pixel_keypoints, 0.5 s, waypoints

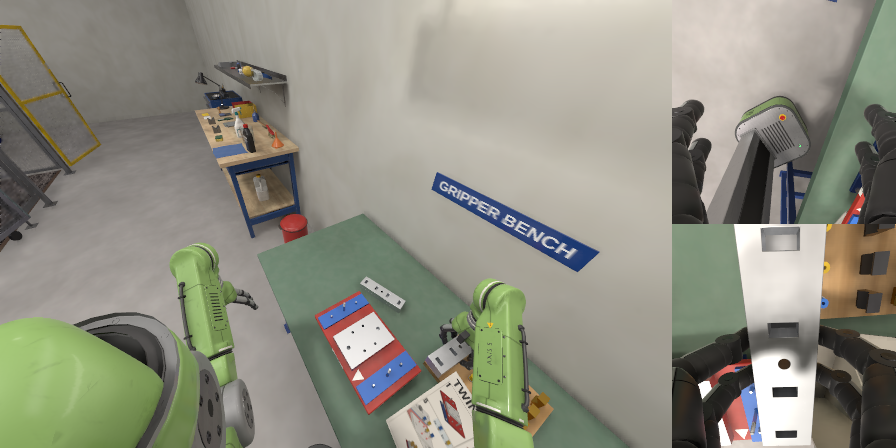R 353 358 645, 1 77 64, 46 57 -68, 43, tips 18 -29 146, 18 30 146, -18 30 146, -18 -29 146. L -321 280 673, 0 77 64, 76 -42 50, 126, tips 18 74 147, 18 -74 147, -18 -74 147, -18 74 147. Base. Camera 891, 0 -77 -64

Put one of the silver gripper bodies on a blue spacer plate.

R583657456567675454579698470t500530488i500457479m500457479r500542480 L379604499416615500368661500 B500500500
